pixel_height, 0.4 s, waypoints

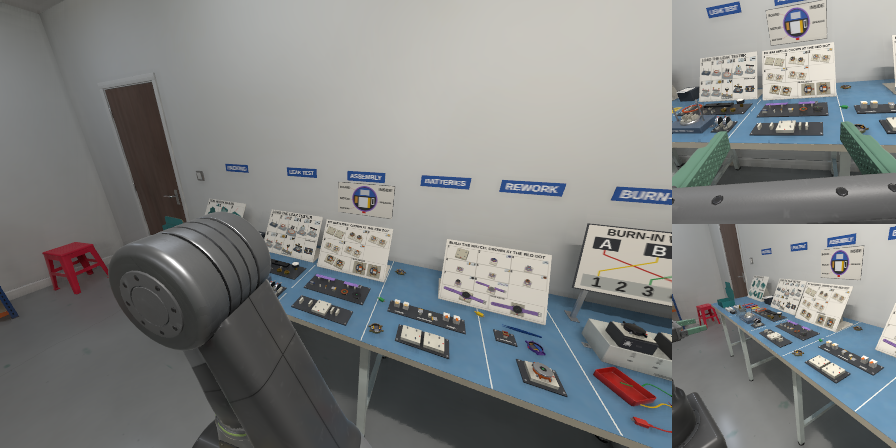R -143 497 419, 22 9 97, 97 4 -22, 110. Base. Camera 741, 0 35 94, 100 0 0

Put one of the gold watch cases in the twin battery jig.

R278349244500500500500 B581569437
